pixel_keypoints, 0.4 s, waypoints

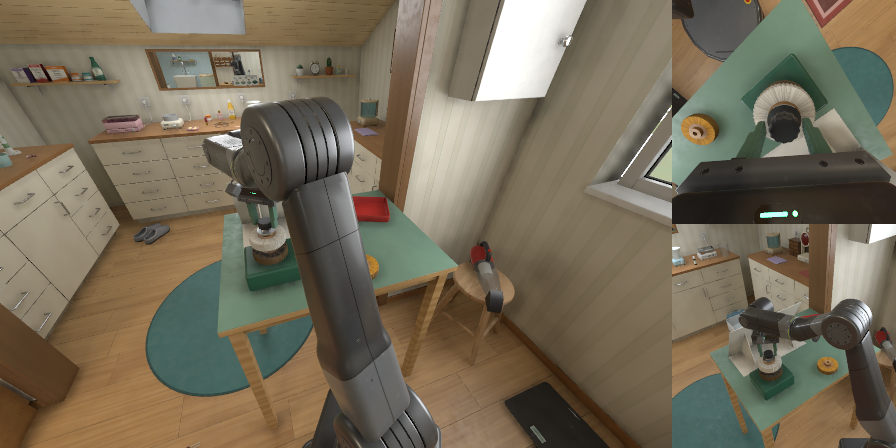R -208 -6 723, 0 82 57, -96 -15 22, 52. Base. Camera 613, 0 -82 -57

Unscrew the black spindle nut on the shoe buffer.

R421440501430505474427487527 B500500500
